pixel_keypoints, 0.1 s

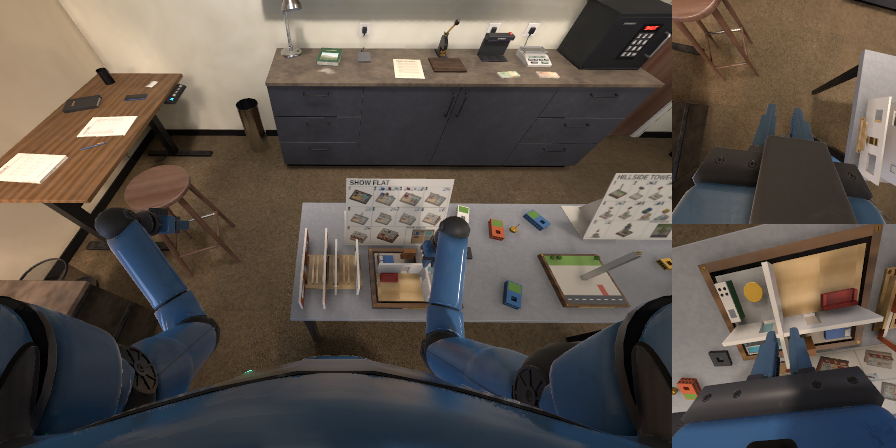R 329 138 863, 1 55 84, -100 0 1, 18. L -501 4 781, 0 2 100, 100 1 0, 24. Base. Head 0 56. Camera 951, 0 -56 -83

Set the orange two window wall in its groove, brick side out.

R587529498583553498570553498 L316499501 B500500500
